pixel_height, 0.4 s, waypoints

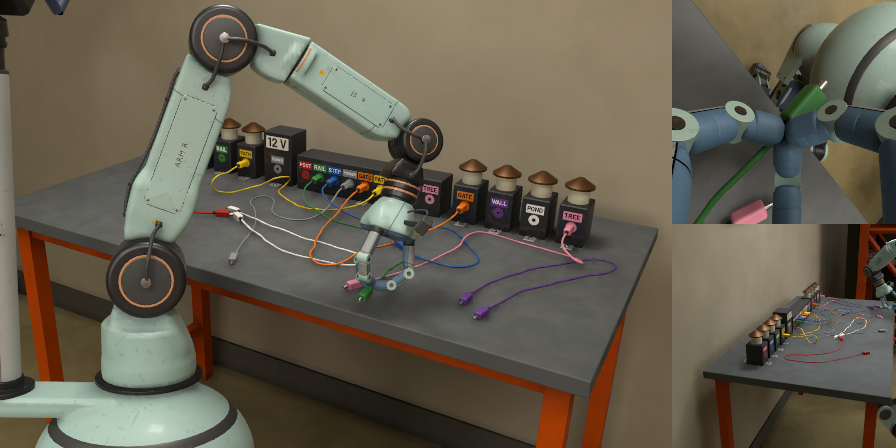R 67 537 1064, -28 86 -43, -96 -26 11, 3, tips 0 -9 132, 9 5 129, -6 6 133. Base. Camera 582, 1 37 93, 100 -2 0

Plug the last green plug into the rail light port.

R370286048500502499497t500504498i499500501m504495497 B500500500
